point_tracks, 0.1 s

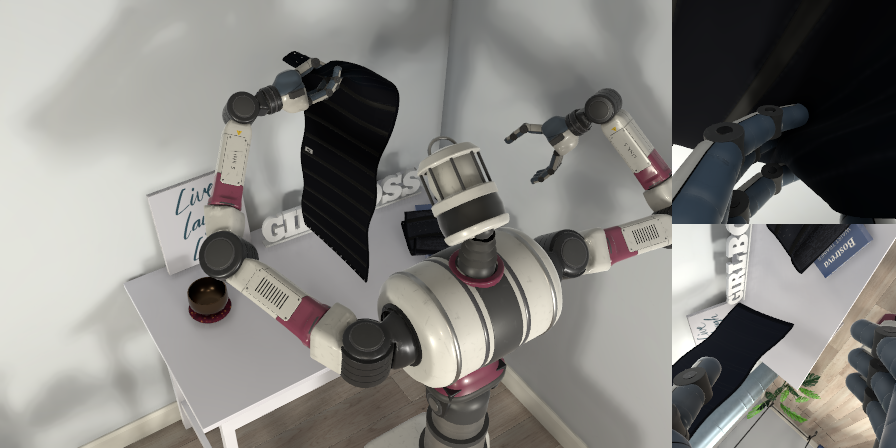R 475 -167 1875, -60 45 66, 62 78 4, 98, tips 0 -59 146, 23 57 147, 0 57 147, -23 57 147. L -6 -334 1672, 85 -41 34, -28 -89 -35, 0, tips 0 6 143, 23 7 143, 0 -10 150, -23 12 141. Camera 2370, -2 -74 -67
0: (562.8, 131.0, 1.796)
1: (510.0, 137.7, 1.873)
2: (538.7, 174.8, 1.877)
3: (0.000, -0.059, 0.146)
4: (0.023, 0.057, 0.147)
5: (0.000, 0.057, 0.147)
6: (-0.023, 0.057, 0.147)
10: (285.8, 92.3, 1.631)
11: (331.1, 69.4, 1.669)
12: (333.7, 78.0, 1.676)
13: (0.000, 0.006, 0.143)
14: (0.023, 0.007, 0.143)
15: (0.000, -0.010, 0.150)
16: (-0.023, 0.012, 0.141)

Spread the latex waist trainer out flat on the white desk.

0: (562.8, 131.0, 1.795)
1: (509.8, 137.6, 1.873)
2: (538.8, 174.9, 1.877)
3: (0.000, -0.059, 0.145)
10: (285.7, 92.2, 1.630)
11: (331.0, 69.2, 1.668)
12: (333.6, 77.8, 1.675)
13: (0.000, -0.013, 0.132)
14: (0.023, 0.012, 0.140)
15: (0.000, 0.012, 0.140)
16: (-0.023, 0.012, 0.140)
